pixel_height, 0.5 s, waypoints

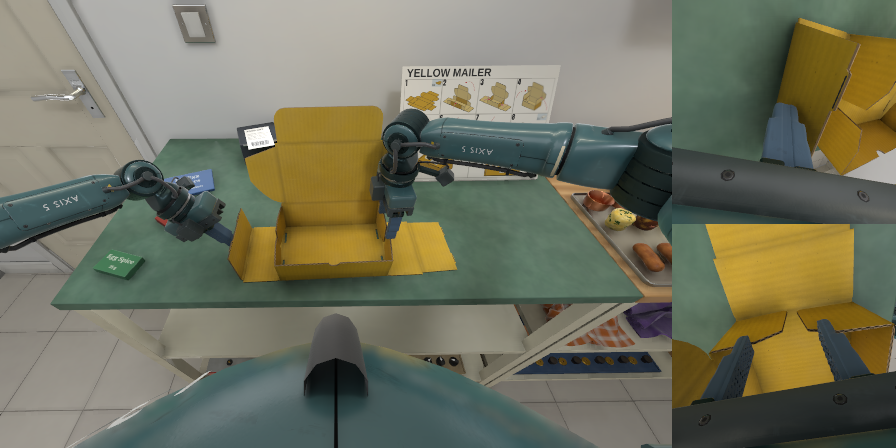R 111 438 408, -1 100 2, 9 2 -100, 62. L -226 477 381, 55 84 3, 84 -55 5, 0. Base. Head 0 48. Camera 524, 0 74 67, 100 0 0

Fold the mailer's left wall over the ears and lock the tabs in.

R386229063497499499504 L242231077499500514527 B500500500 E500499
